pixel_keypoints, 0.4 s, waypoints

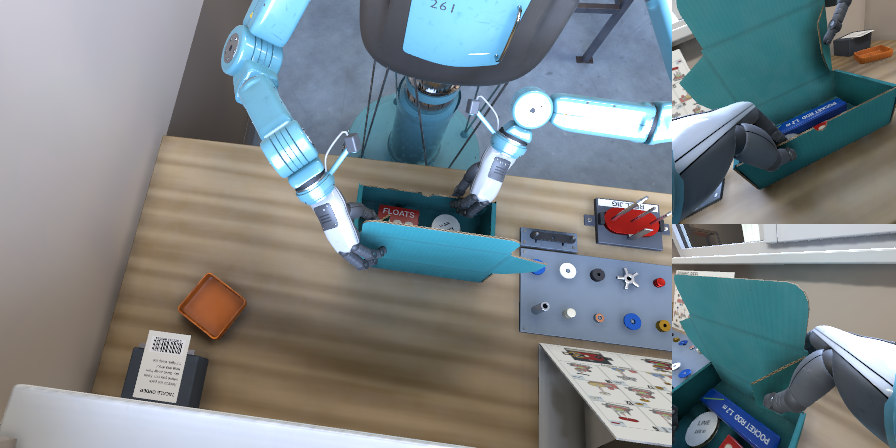R 71 29 843, 67 25 70, 1 94 -34, 38, tips 13 12 124, 21 63 125, 4 67 125. L 238 -47 979, -38 34 86, 13 -90 42, 0, tips 16 -42 123, 17 -53 125, 4 -54 124. Base. Camera 969, 0 -33 -94

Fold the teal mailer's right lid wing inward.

R496498493543509489542550493t502501500i500493500m500492500 L656428509618457510618474508t503474487i503517492m501510495 B500500500
